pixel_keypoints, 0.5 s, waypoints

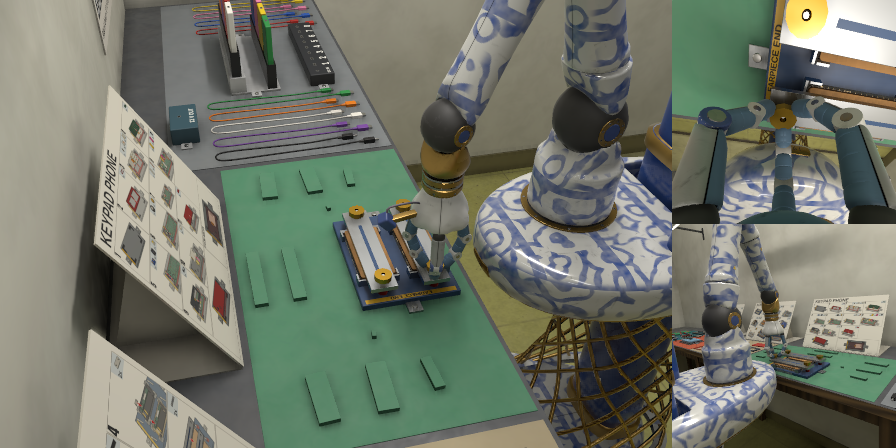R 157 64 1076, 2 79 62, 12 -61 78, 21, tips 0 -18 145, 15 8 146, -17 9 145. Base. Camera 768, -1 -79 -62

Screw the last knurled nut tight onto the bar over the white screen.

R604467500592563510604553491t500514493i482492490m518489489 B500500500
